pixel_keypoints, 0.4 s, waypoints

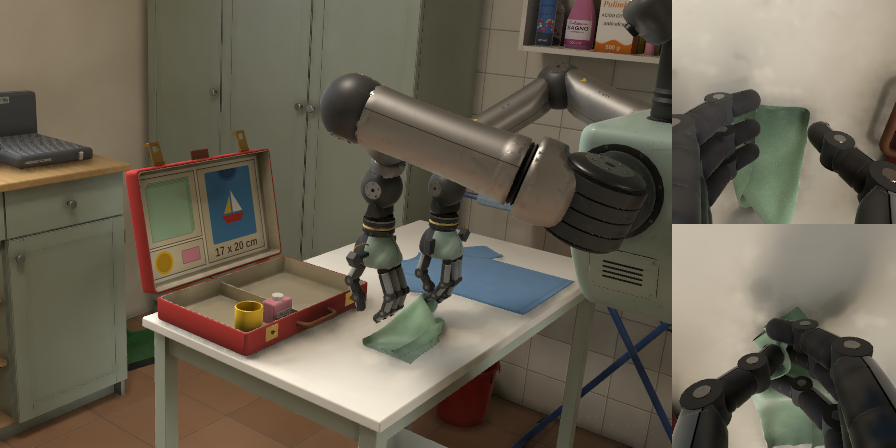R 212 147 1659, -6 96 28, 79 22 -58, 0, tips 0 -9 145, 23 -3 144, 0 9 148, -23 -6 144. L 70 157 1480, -5 96 28, -79 -21 57, 35, tips 0 27 145, 23 -26 147, 0 -26 146, -23 -26 147. Base. Camera 662, 6 -96 -28

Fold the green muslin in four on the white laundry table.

R597528514587605514595609514t500511495i500500500m500488495r500499500 L540537513522619514548632512t500500500i500500500m500500500r500500500 B500500500
